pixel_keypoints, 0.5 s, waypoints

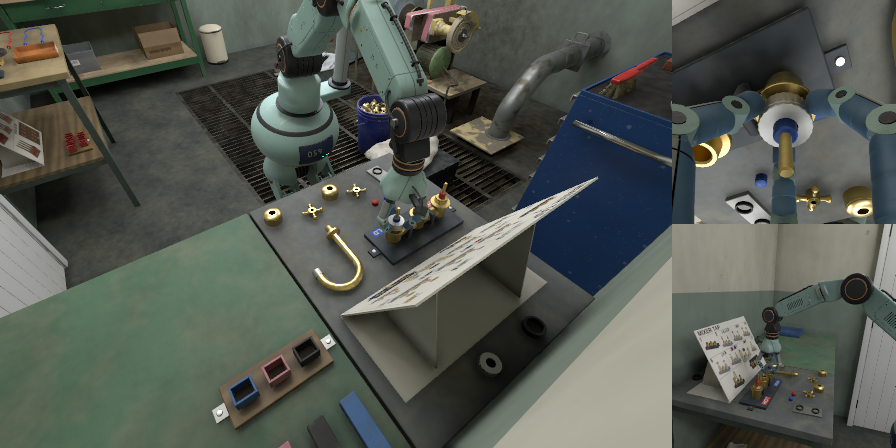R 138 -6 731, 0 70 72, -94 -24 23, 36, tips 0 -25 146, 23 13 146, -23 13 147. Base. Camera 600, 0 -69 -72

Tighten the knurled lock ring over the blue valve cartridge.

R567432500575500498543489502t500491500i507504500m493504500 B500500500
